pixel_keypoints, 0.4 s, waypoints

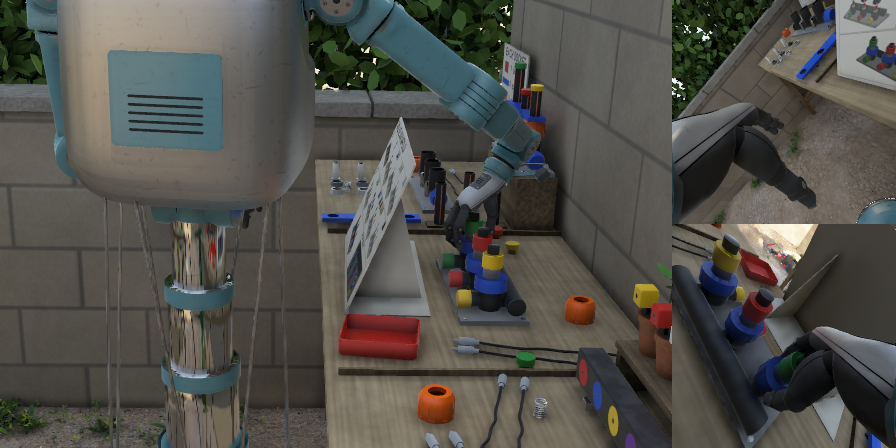R 277 33 1867, -2 95 31, -90 11 -42, 51, tips 14 15 124, 21 82 125, 3 80 125. L -177 -20 1925, -2 95 31, -12 30 -95, 96, tips 15 12 123, 21 -106 124, 4 -106 125. Base. Camera 670, 2 -95 -31

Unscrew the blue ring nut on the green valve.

R639438499641518504629529495t500501500i500500500m500500500 L414400500 B500500500
